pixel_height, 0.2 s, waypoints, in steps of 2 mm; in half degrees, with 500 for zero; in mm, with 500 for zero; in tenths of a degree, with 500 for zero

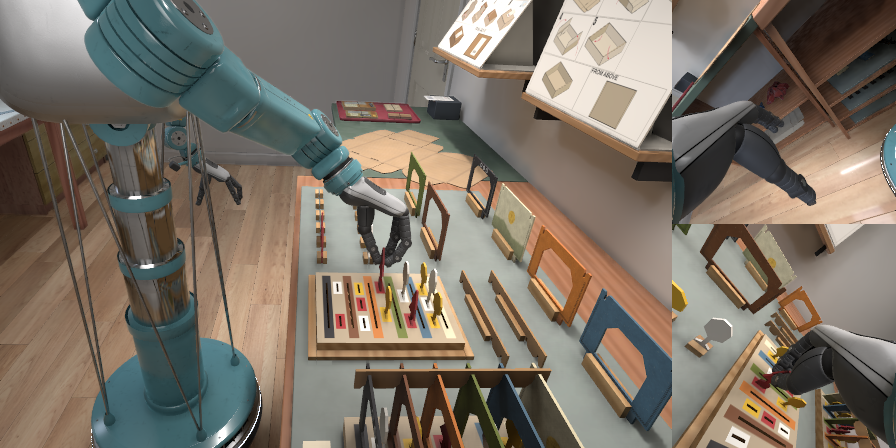R 98 387 590, 9 97 -22, 100 -10 -2, 0, tips 14 38 124, 21 53 126, 4 55 125. L -327 599 1178, -1 100 0, -98 -1 -21, 96, tips 15 12 123, 21 -106 124, 4 -106 125. Base. Camera 1317, 3 49 87, 100 -5 0

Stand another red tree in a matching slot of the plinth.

R382256463502500500499t501503499i500497499m500500500 B500500500
